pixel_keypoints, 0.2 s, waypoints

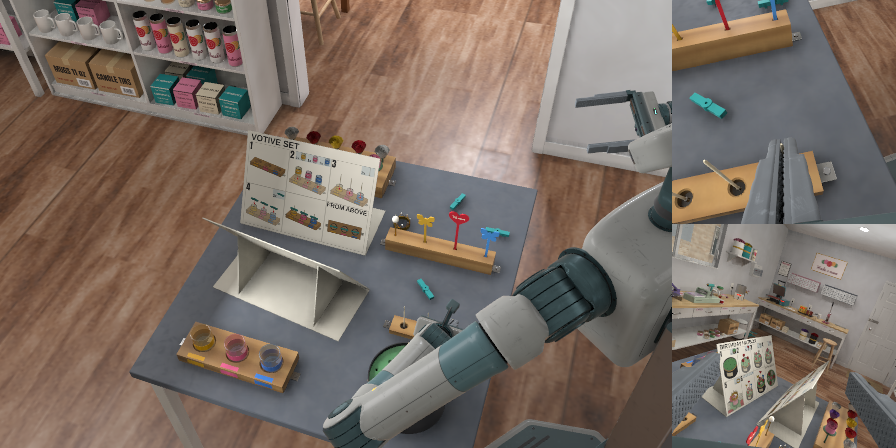R 598 -236 1664, -99 9 11, -2 -86 52, 128. L 305 262 1821, 33 -2 94, 91 28 -31, 2. Base. Camera 1634, -6 -66 -75

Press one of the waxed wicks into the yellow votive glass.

R799343500754388500741316500 L606660500618649501612647499 B500500500
